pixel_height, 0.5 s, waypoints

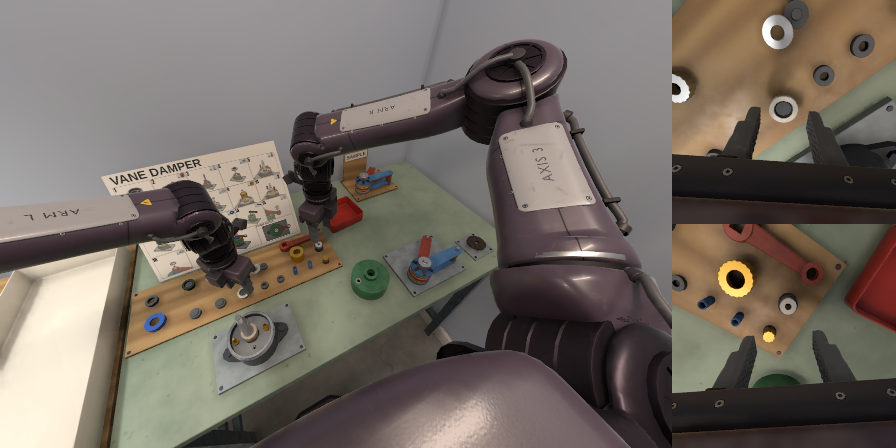R -42 468 418, 0 100 0, 46 0 89, 55. L -244 524 278, 0 100 0, 95 0 -32, 45. Base. Camera 569, 0 73 69, 100 0 0

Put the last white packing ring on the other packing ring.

R320230101 L242290021500500500500 B500500500
